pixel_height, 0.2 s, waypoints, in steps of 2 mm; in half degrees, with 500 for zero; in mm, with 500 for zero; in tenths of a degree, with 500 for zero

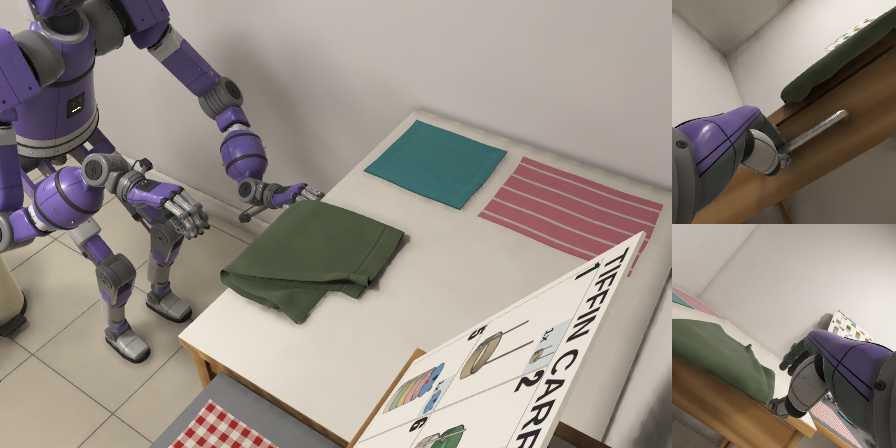R -305 851 909, 55 74 -38, 65 -67 -36, 46, tips 15 16 124, 21 77 126, 4 77 125, -13 78 122. L -68 1018 1107, 76 38 -53, -31 93 22, 0, tips 15 -47 122, 20 -55 124, 5 -54 123, -12 -58 120. Base. Camera 1744, -2 68 73, 100 3 0

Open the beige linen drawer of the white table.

R193228447500500500501t500500500i500500500m500500500r500500500 L318218365500500500500t504478488i500514494m500502499r500502500 B500500500
